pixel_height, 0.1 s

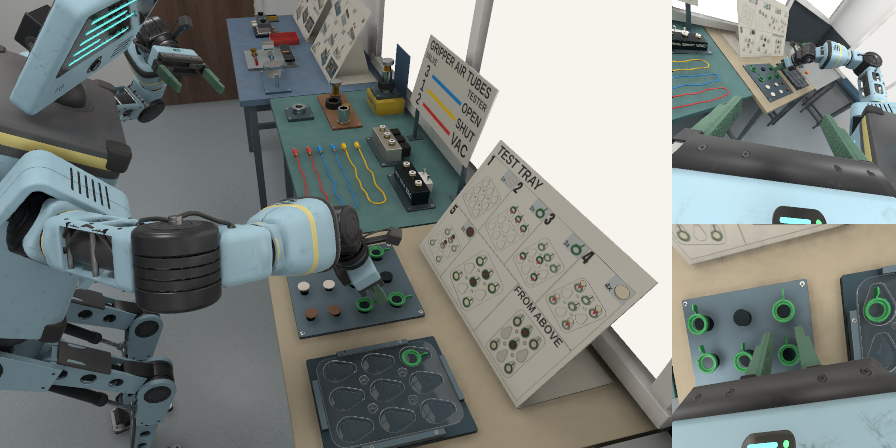R 83 691 644, 42 90 13, 30 0 -95, 30. L -313 437 1038, 65 35 -68, -59 -34 -73, 110. Base. Camera 735, 0 63 78, 100 0 0

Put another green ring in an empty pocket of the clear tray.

R376294033499502500487 L198086297
